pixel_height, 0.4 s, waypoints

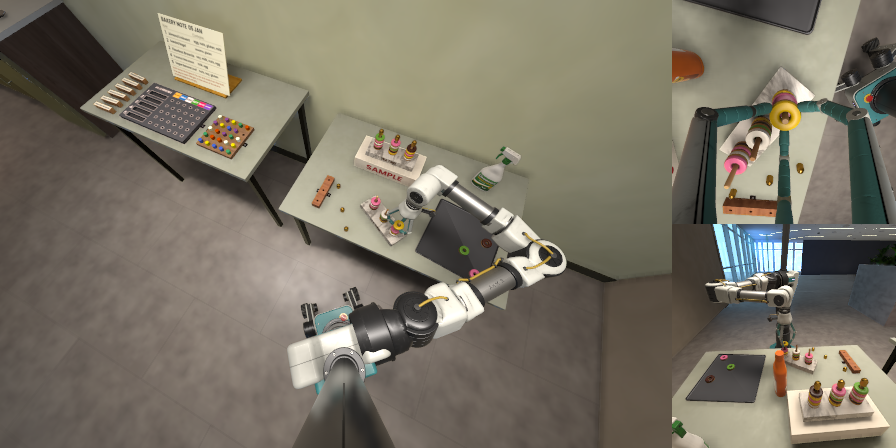R 270 910 355, 0 100 -1, -75 -1 -67, 39, tips 0 -25 199, 24 14 199, -22 13 199. Base. Camera 1038, 0 93 37, 100 0 0

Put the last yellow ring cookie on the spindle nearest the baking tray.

R396226095500500500485t500507498i489494497m510495497 B500500500
